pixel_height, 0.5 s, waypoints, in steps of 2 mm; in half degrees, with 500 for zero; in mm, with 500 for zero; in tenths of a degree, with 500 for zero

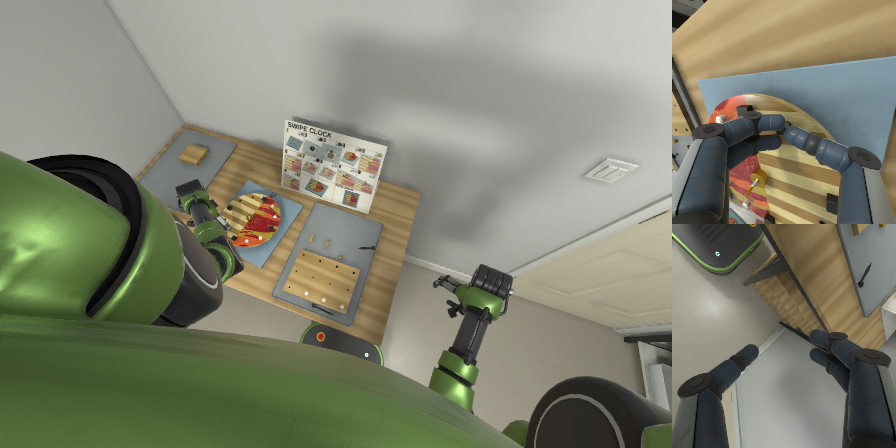R 358 850 181, -25 91 35, -52 -42 74, 56, tips 0 -37 145, 12 36 147, -12 36 147. L -443 923 448, 32 90 -28, -70 43 58, 0, tips 0 9 129, 12 -7 131, -12 -9 131. Base. Camera 1828, 0 89 46, 100 0 0

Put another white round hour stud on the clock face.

R444292489500500500501t500500500i500500500 L225229450t500499500i500501499m500502499 B500500500
